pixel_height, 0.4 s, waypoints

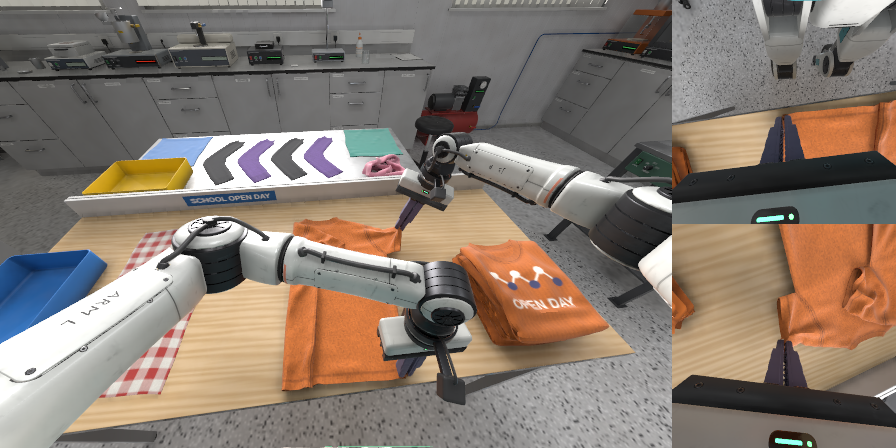R 193 480 464, -21 98 7, -90 -22 37, 3. L 136 515 106, 1 99 -11, -99 0 -10, 4. Base. Head 0 46. Camera 551, 0 72 70, 100 0 0

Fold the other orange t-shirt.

R400223072500500500501 L404366035500500500501 B500500500
